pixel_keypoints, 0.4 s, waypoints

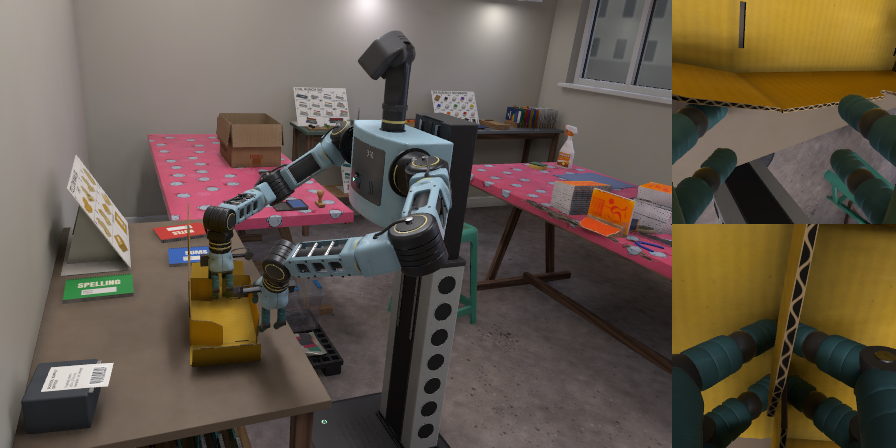R -320 195 1499, -6 94 34, 35 34 -87, 0, tips 19 -9 128, 19 4 127, -19 5 128, -19 -8 128. L -168 211 1297, -25 61 75, -28 -79 55, 61, tips 19 38 131, 19 -39 131, -19 -37 131, -19 37 131. Base. Camera 729, 6 -94 -34

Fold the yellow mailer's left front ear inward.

R384544500384601500385605500t499520488i500472478m500471478r500531478 L415580519405601516411640519t500500500i500501500m500500500r500500500 B500500500
